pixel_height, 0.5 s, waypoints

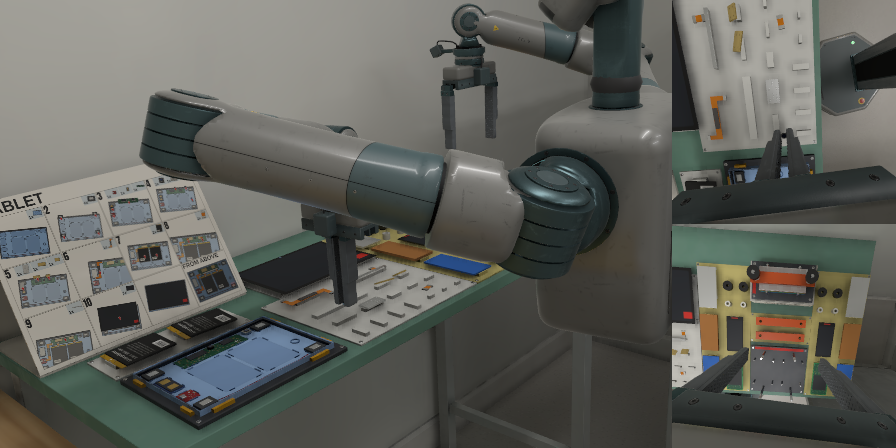R 281 347 1714, 0 100 0, 76 0 65, 128. L -22 500 1204, 1 100 1, 75 0 -66, 10. Base. Camera 548, -2 29 96, 100 8 0

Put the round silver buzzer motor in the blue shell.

R470137201500500500500 L294323032499537501490 B500500500
